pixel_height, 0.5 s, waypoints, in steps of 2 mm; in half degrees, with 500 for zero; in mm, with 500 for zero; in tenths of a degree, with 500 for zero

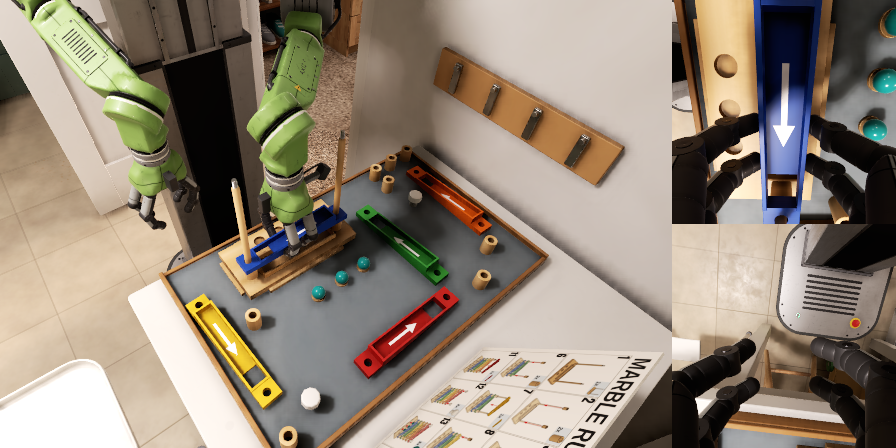R -295 629 555, -7 100 6, 67 0 74, 44, tips 18 -30 147, 18 30 147, -18 30 147, -18 -30 147. L -53 613 483, 1 100 0, 62 0 -78, 32, tips 18 24 146, 18 -25 147, -18 -25 146, -18 24 146. Base. Camera 1446, 4 76 65, 100 -6 0

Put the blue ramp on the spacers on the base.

R168209409500500500501t500500500i500500500m500500500r500500500 L287236417500500500513t500507500i500493500m500493500r500507500 B500500500
